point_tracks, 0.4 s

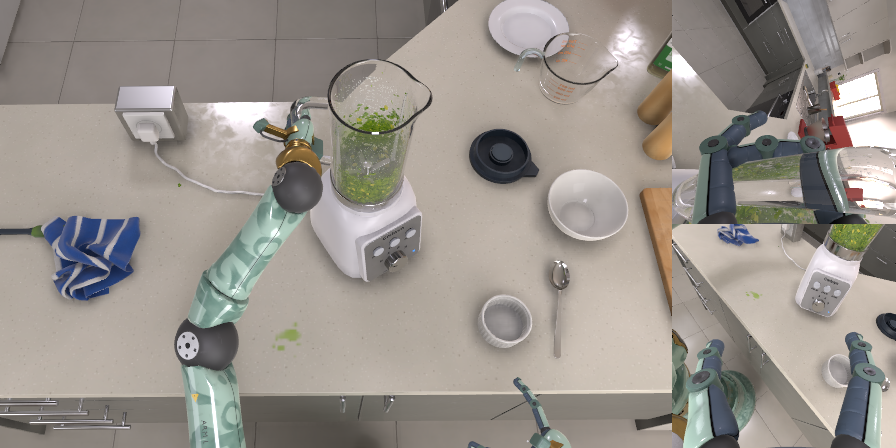R 205 243 723, -59 -36 73, 61 -78 11, 83, tips 0 -50 96, 0 49 97. L -54 -181 858, -2 -78 63, 53 -54 -65, 0, tips 0 -22 62, 0 -17 96. Camera 1041, -1 -43 -90
0: (582.2, 479.4, 0.636)
1: (473.1, 448.3, 0.718)
2: (520.4, 381.5, 0.729)
3: (0.000, -0.050, 0.096)
4: (0.000, 0.049, 0.097)
10: (297.3, 158.5, 0.782)
11: (302.3, 97.8, 0.852)
12: (295.9, 106.9, 0.865)
13: (0.000, -0.022, 0.062)
14: (0.000, -0.017, 0.096)

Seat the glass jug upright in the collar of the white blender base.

0: (582.4, 479.3, 0.636)
1: (473.3, 448.2, 0.718)
2: (520.6, 381.4, 0.728)
10: (296.8, 157.2, 0.779)
11: (302.3, 97.4, 0.850)
12: (296.1, 106.7, 0.863)
13: (0.000, -0.022, 0.049)
14: (0.000, -0.006, 0.095)
